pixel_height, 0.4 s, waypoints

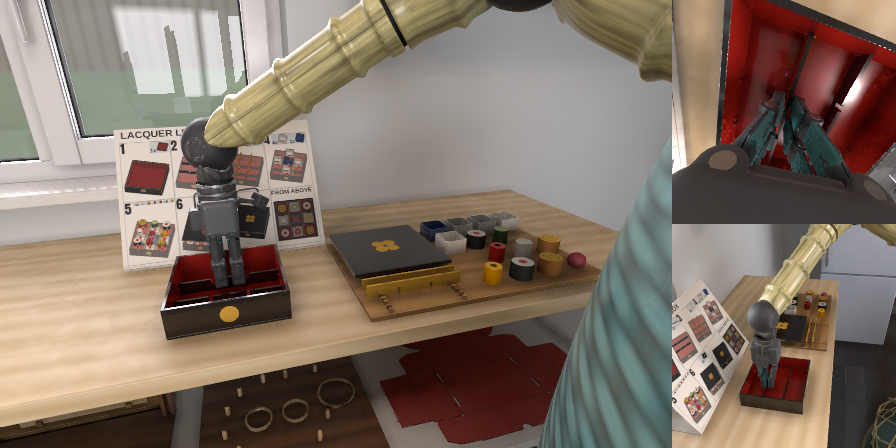R -201 324 600, 1 100 0, 26 0 -96, 11. Base. Camera 356, -1 36 93, 100 3 0

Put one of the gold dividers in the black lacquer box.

R226254070500500500500
